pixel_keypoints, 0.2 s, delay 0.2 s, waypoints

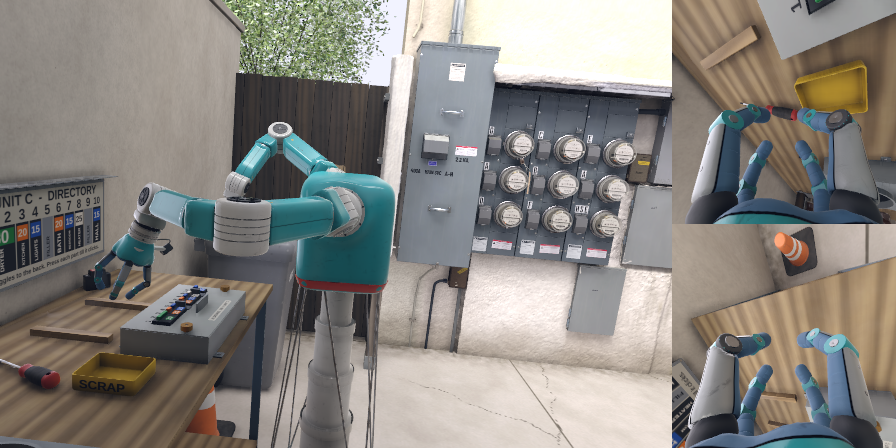R -423 52 1567, -38 90 22, 38 37 -85, 42, tips 0 -28 123, 28 0 123, 0 28 123, -28 0 123. L -476 141 946, -47 88 6, 83 41 39, 44, tips 0 29 123, 29 0 123, 0 -28 123, -28 0 123. Base. Camera 521, 9 -98 -17

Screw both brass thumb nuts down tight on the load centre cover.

R392465561379501562382512560t500501499i499500500m500500500r501500500 L302522497290601497263587495t500500500i500500500m500499500r500500500 B500500500
